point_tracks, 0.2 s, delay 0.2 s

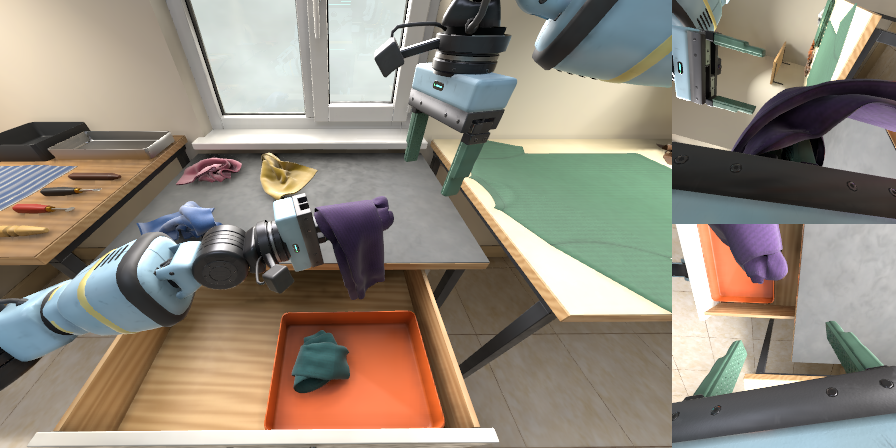R 138 -82 330, 0 73 68, -28 -65 70, 90. L 39 -9 349, 96 -27 13, 11 72 68, 6. Base. Head 0 43. Camera 610, 0 -73 -68
0: (460.0, 69.5, 0.248)
1: (453.0, 187.4, 0.291)
2: (409.5, 151.2, 0.369)
10: (283.9, 238.2, 0.333)
11: (360.1, 223.1, 0.358)
12: (359.5, 210.5, 0.340)
base: (0.000, 0.000, 0.000)
head: (-0.001, 0.750)

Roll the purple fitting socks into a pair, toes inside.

0: (460.0, 69.3, 0.248)
1: (453.1, 187.3, 0.291)
2: (409.5, 151.1, 0.368)
10: (283.8, 239.0, 0.335)
11: (360.5, 224.8, 0.356)
12: (358.0, 209.4, 0.344)
